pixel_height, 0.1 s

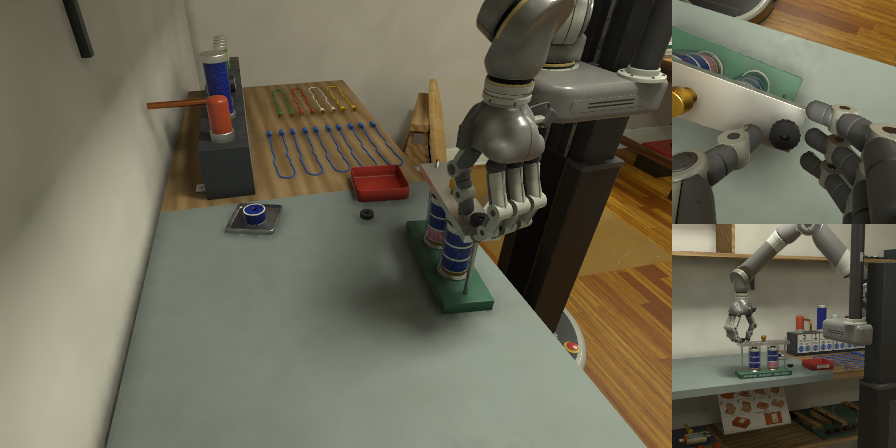R 218 357 552, 0 100 0, 42 0 -91, 43, tips 0 -34 175, 30 30 178, 0 32 178, -30 30 178. Base. Camera 548, -1 56 83, 100 1 0

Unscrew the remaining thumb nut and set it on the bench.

R480213190500555500499t500501501i500501500m500499500r500500500 B500500500
